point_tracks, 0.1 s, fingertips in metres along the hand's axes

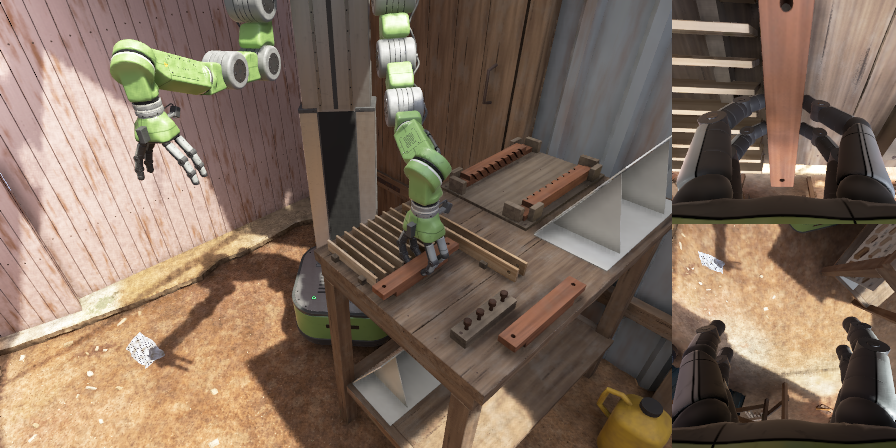R -392 -120 986, 7 80 59, 96 10 -25, 126, tips 18 -74 147, 18 74 147, -18 74 147, -18 -74 147. L 206 92 999, 7 80 59, 61 43 -66, 33, tips 19 24 146, 18 -25 146, -18 -25 146, -18 24 146. Base. Camera 722, -7 -80 -59
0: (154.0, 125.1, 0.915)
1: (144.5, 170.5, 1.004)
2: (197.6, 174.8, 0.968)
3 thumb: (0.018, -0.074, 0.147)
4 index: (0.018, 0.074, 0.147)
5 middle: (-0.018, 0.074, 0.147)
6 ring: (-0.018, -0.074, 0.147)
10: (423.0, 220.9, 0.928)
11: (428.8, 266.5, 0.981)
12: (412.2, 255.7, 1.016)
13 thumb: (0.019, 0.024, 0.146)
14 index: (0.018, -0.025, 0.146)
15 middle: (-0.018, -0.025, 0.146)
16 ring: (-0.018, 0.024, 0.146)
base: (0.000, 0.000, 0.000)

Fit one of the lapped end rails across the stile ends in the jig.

0: (154.0, 125.0, 0.915)
1: (144.5, 170.4, 1.005)
2: (197.5, 174.7, 0.968)
10: (426.8, 204.7, 0.913)
11: (430.2, 250.4, 0.971)
12: (417.7, 242.9, 0.996)
13 thumb: (0.018, -0.005, 0.132)
14 index: (0.018, 0.016, 0.125)
15 middle: (-0.018, 0.017, 0.124)
16 ring: (-0.018, -0.016, 0.125)
